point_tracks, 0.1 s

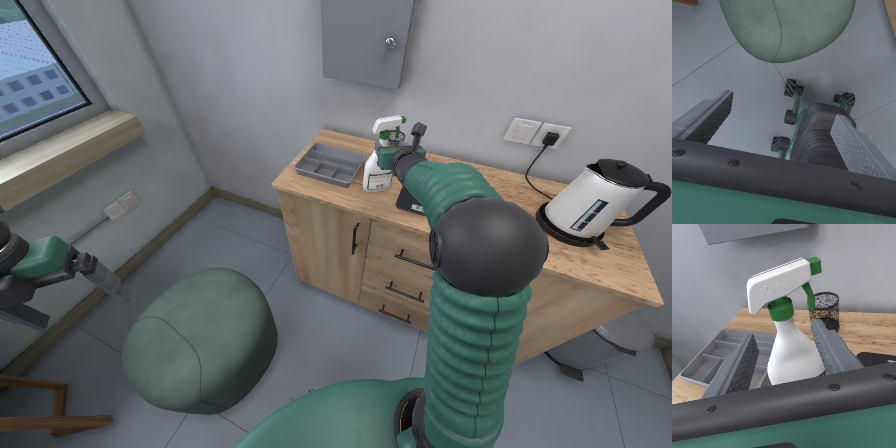R 157 -230 756, -6 -51 86, 100 -4 4, 61. L -428 140 434, 0 66 75, 92 -29 26, 110. Base. Head -23 49. Camera 1458, 0 -66 -75
0: (399.7, 156.7, 0.653)
1: (374.8, 145.2, 0.755)
2: (402.0, 144.4, 0.758)
10: (15.0, 268.5, 0.344)
11: (124.9, 292.2, 0.451)
12: (34.1, 321.2, 0.418)
base: (0.000, 0.000, 0.000)
head: (-0.399, 0.849)

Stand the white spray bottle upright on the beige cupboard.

0: (404.3, 157.8, 0.616)
1: (374.0, 146.1, 0.718)
2: (409.5, 145.1, 0.722)
10: (14.6, 268.7, 0.344)
11: (124.8, 292.3, 0.451)
12: (34.0, 321.3, 0.417)
